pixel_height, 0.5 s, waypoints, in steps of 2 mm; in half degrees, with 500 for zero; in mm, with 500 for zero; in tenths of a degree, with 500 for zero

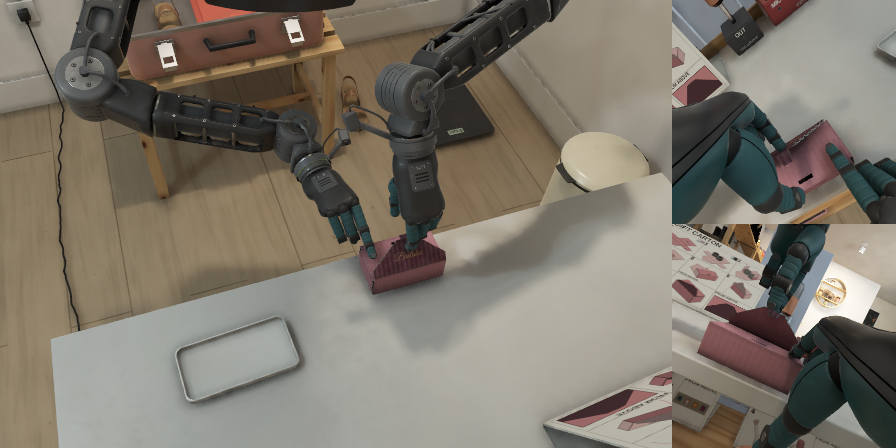R 55 871 622, 40 75 -54, 23 -65 -73, 68, tips 15 -9 124, 15 106 124, 6 44 74, -10 40 66. L 114 790 598, -6 99 15, -30 -16 94, 29, tips 15 -17 124, 15 -79 125, 6 -44 74, -10 -40 66. Base. Camera 1723, 1 80 61, 100 -1 0

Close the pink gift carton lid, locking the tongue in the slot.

R359245421504500502486t500500500i499487503m500499499r500500500 L398224461500500499498t500500500i501505500m500500499r500500500 B500500500
